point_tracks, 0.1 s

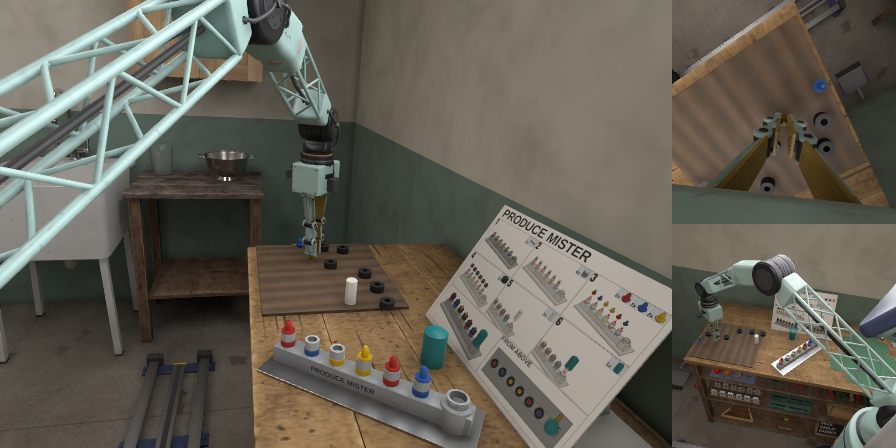R -64 63 1224, -6 94 33, 45 -27 85, 11. Base. Camera 1374, 6 -94 -33
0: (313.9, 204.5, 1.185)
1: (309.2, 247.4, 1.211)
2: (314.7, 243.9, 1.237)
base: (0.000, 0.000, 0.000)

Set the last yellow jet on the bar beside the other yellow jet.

0: (314.9, 203.6, 1.156)
1: (310.4, 247.3, 1.184)
2: (315.4, 244.1, 1.208)
